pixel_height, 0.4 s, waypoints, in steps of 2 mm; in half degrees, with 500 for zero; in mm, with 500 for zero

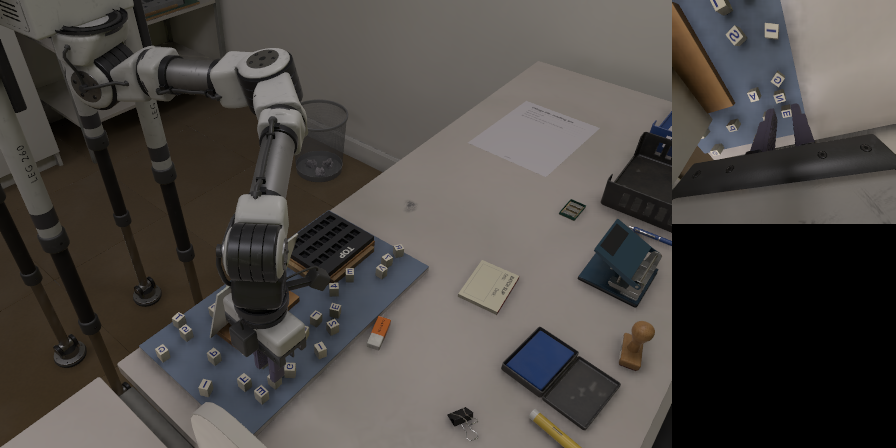R -90 669 465, 0 100 0, 72 0 -69, 22. Camera 1494, 0 65 76, 100 -1 0

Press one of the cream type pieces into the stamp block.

R260377408499500500500
